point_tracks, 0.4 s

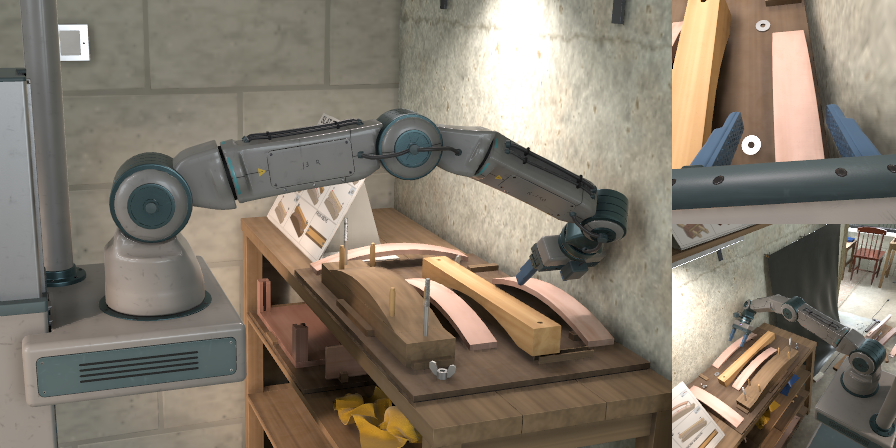R 375 93 1642, -24 47 85, 95 -7 30, 80. Base. Camera 596, 1 -97 -26
0: (573.9, 244.3, 1.540)
1: (518.7, 277.0, 1.627)
2: (567.7, 272.2, 1.657)
base: (0.000, 0.000, 0.000)

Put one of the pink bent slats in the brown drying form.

0: (572.9, 257.9, 1.546)
1: (518.0, 289.8, 1.633)
2: (566.8, 284.7, 1.663)
